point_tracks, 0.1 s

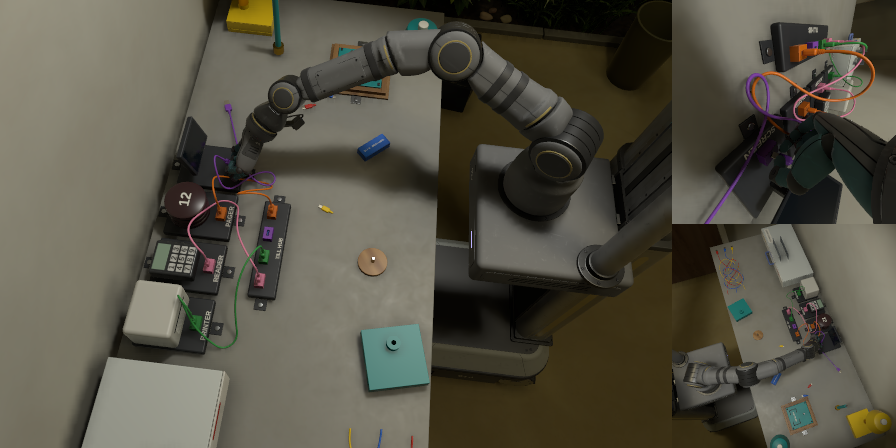R -223 -126 1178, -66 7 75, -18 95 -25, 2, tips 13 28 91, 15 47 93, 5 38 53. Base. Camera 1047, 4 -44 -90
0: (260.4, 153.6, 1.088)
1: (229.9, 158.2, 1.181)
2: (227.5, 167.8, 1.175)
3: (0.013, 0.028, 0.091)
4: (0.015, 0.047, 0.093)
5: (0.005, 0.038, 0.053)
base: (0.000, 0.000, 0.000)

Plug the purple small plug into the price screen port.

0: (269.1, 157.0, 1.101)
1: (231.2, 158.9, 1.182)
2: (228.7, 167.5, 1.176)
3: (0.015, 0.035, 0.088)
4: (0.016, 0.042, 0.090)
